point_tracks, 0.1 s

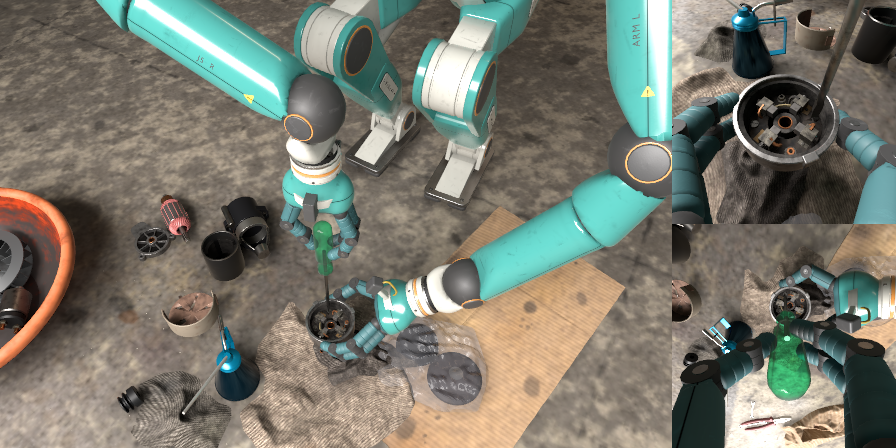R -20 27 725, 2 64 77, 98 15 -15, 13, tips 0 -15 145, 12 13 146, -12 18 146. L -5 165 851, -85 33 40, 0 -77 64, 72, tips 0 46 145, 12 -43 146, -12 -43 146. Camera 846, -4 -63 -78
0: (316.8, 183.1, 0.633)
1: (309.9, 240.5, 0.728)
2: (332.4, 244.1, 0.723)
3: (0.000, -0.015, 0.145)
4: (0.012, 0.013, 0.146)
5: (-0.012, 0.018, 0.146)
10: (397.1, 302.9, 0.803)
11: (332.0, 298.6, 0.881)
12: (331.7, 348.2, 0.822)
13: (0.000, 0.046, 0.145)
14: (0.012, -0.043, 0.146)
15: (-0.012, -0.043, 0.146)

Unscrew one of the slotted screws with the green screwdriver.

0: (314.6, 184.1, 0.633)
1: (312.9, 244.9, 0.724)
2: (326.7, 242.0, 0.727)
3: (0.000, 0.013, 0.130)
4: (0.012, -0.006, 0.138)
5: (-0.012, -0.010, 0.132)
10: (396.0, 306.7, 0.798)
11: (332.2, 302.3, 0.875)
12: (329.0, 344.1, 0.826)
13: (0.000, 0.012, 0.138)
14: (0.012, -0.014, 0.142)
15: (-0.012, -0.015, 0.141)
